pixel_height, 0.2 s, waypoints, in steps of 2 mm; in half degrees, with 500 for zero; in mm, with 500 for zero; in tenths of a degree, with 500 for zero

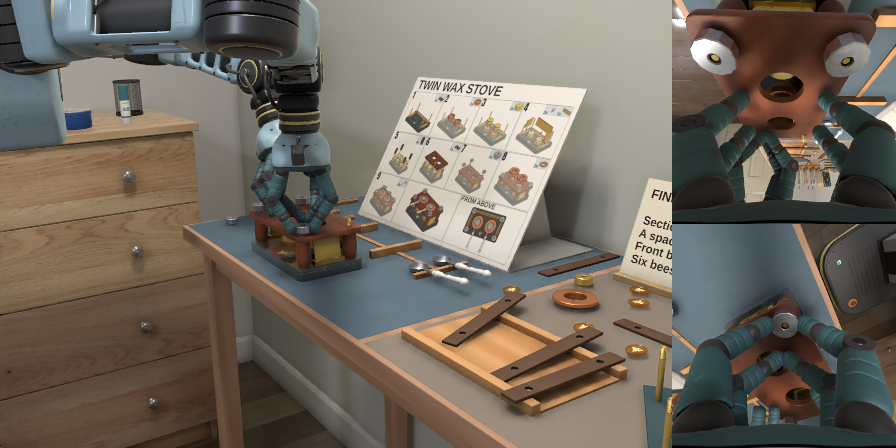R -56 275 1003, 0 100 0, -100 0 -2, 17, tips 18 -16 130, 19 18 131, -19 4 127, -19 -6 127. L -69 267 1092, 24 88 -41, 86 0 51, 60, tips 19 38 131, 19 -38 131, -19 -38 131, -19 38 131. Base. Camera 1179, -1 27 96, 100 3 0

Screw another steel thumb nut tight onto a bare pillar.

R308220452500537500485t500530483i500456469m500470476r500531476 L298208450499500499486t501498501i500511500m500500500r500501500 B500501500
